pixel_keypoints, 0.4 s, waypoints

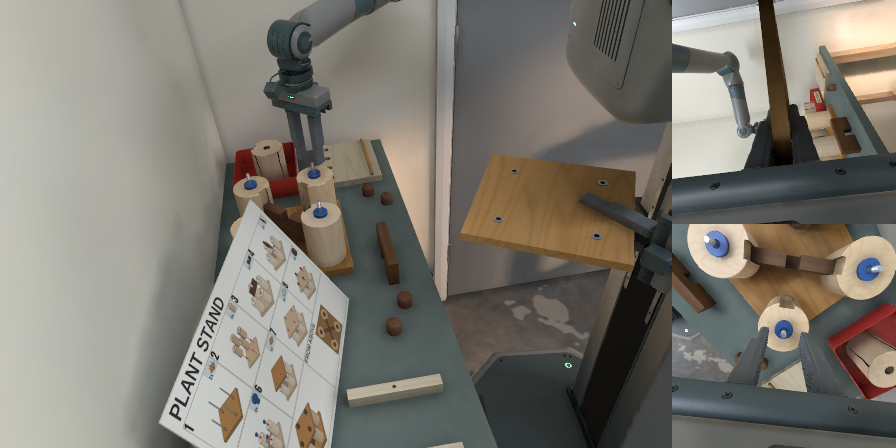R -58 -153 1118, 12 77 63, -78 -32 53, 42. L 426 -29 841, -53 -48 70, 12 77 63, 15. Base. Camera 768, -12 -77 -63

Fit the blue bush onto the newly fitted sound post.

R507365455525439467500438450 L819526500749479494751464504 B500500500
